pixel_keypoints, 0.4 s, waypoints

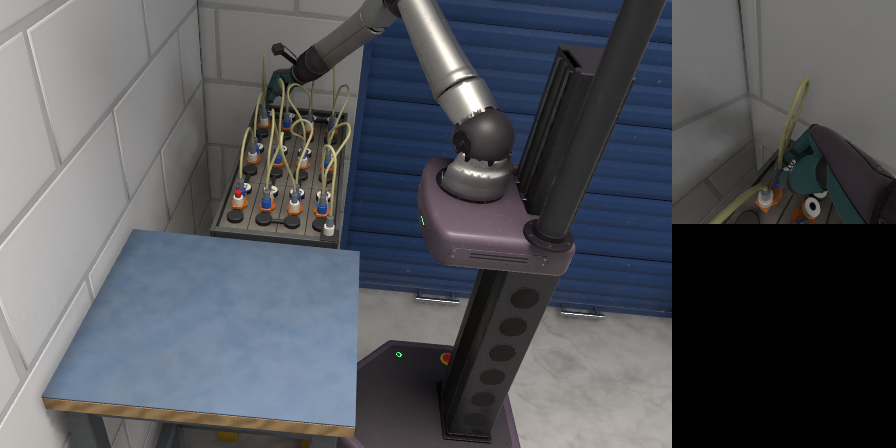R -198 -352 1607, -55 73 41, -27 -62 74, 0, tips 17 37 126, 16 55 127, 6 43 68, -10 41 61, -21 40 55. Base. Camera 792, 9 -79 -61

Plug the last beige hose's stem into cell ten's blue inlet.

R452263500431319498430312502t500518494i503482494m500501498r500501499l500500500 B500500500
